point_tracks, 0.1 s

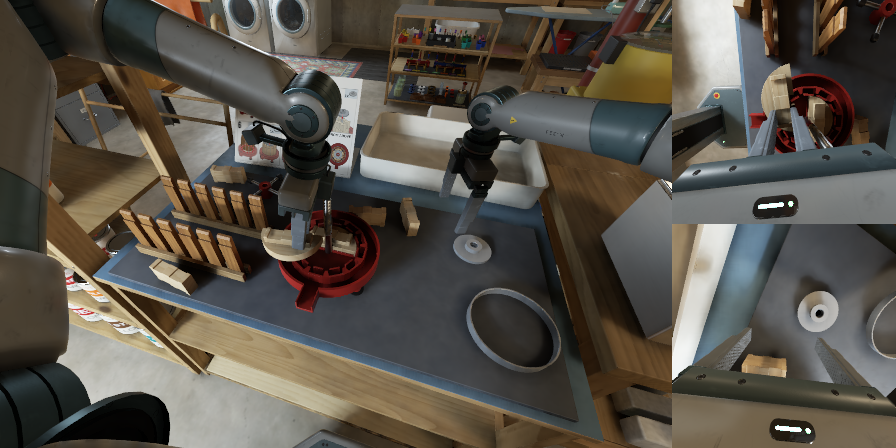R 295 -36 718, 0 69 72, 3 72 -69, 120. L -68 24 549, -13 66 74, 18 -72 67, 25. Base. Head 17 46. Camera 583, 0 -69 -72
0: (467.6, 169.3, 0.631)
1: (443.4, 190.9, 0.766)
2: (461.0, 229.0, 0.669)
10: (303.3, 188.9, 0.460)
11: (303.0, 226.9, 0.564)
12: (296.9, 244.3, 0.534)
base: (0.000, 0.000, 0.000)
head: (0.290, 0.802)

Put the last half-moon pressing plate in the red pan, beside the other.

0: (467.8, 169.5, 0.631)
1: (443.5, 191.0, 0.766)
2: (461.2, 229.1, 0.670)
10: (331.4, 202.9, 0.456)
11: (325.5, 243.3, 0.552)
12: (322.1, 251.2, 0.539)
